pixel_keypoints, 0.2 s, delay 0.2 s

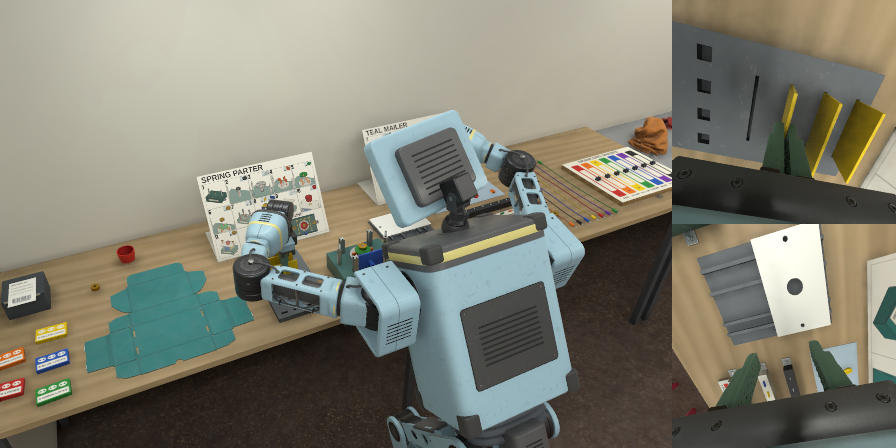R 314 -136 1939, 2 82 58, -40 -52 75, 60. L -169 132 1780, 1 82 58, -41 -52 75, 3. Base. Camera 2002, -1 -81 -58

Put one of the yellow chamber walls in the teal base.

R589397500 L446494483448538481449541485
